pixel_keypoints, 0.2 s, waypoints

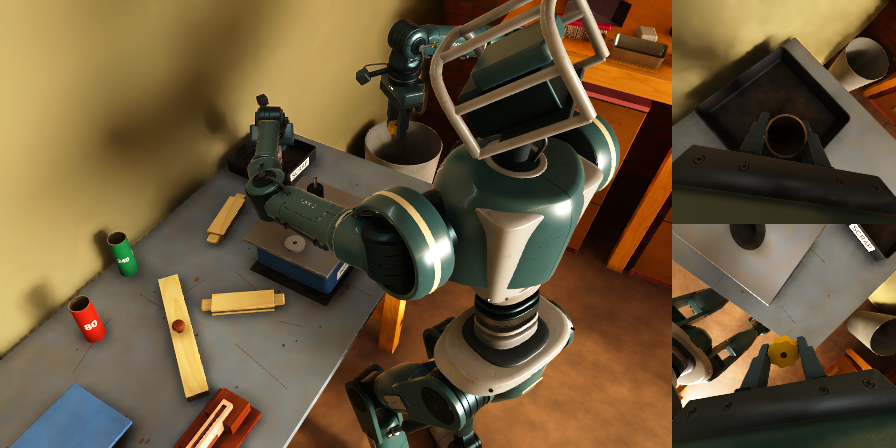R 134 -212 1195, -3 71 71, -36 -67 65, 37. L -173 -215 1493, -7 17 98, 99 -6 8, 41. Base. Camera 991, 2 -71 -71

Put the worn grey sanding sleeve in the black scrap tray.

R565284500560360510556352491 L435362501446383501427385501
